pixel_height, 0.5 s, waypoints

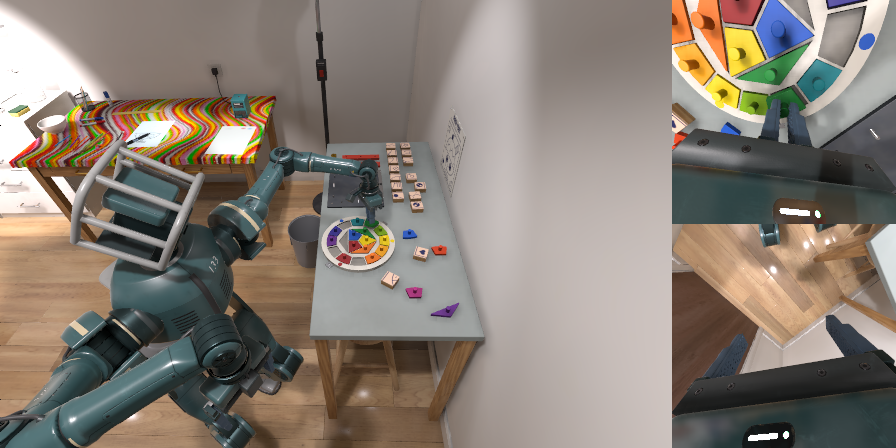R -196 684 250, 0 100 0, 53 0 85, 110. L 91 920 963, 5 99 -12, -36 13 93, 12. Base. Camera 967, -3 70 71, 100 4 0

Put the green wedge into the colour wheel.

R247393282 L369219041500500500488 B500500500
